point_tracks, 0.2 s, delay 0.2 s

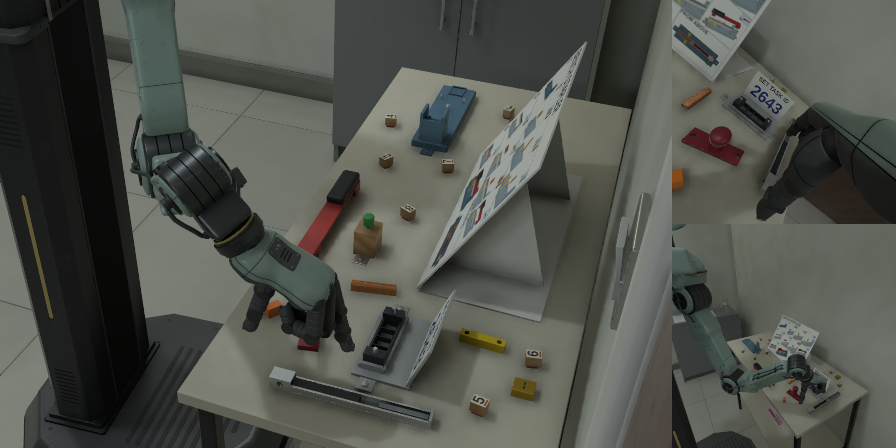R -47 143 1187, -2 80 60, 96 17 -20, 81, tips 20 -13 147, 20 121 150, 8 53 90, -13 48 80. Base. Camera 911, 2 -80 -60
0: (298.9, 260.4, 1.115)
1: (263.4, 323.4, 1.197)
2: (336.1, 338.4, 1.177)
3: (0.020, -0.013, 0.147)
4: (0.020, 0.121, 0.150)
5: (0.008, 0.053, 0.090)
6: (-0.013, 0.048, 0.080)
base: (0.000, 0.000, 0.000)

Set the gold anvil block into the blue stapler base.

0: (312.5, 260.6, 1.115)
1: (278.0, 323.9, 1.197)
2: (346.9, 338.3, 1.177)
3: (0.020, -0.008, 0.148)
4: (0.020, 0.116, 0.150)
5: (0.008, 0.052, 0.090)
6: (-0.013, 0.048, 0.081)
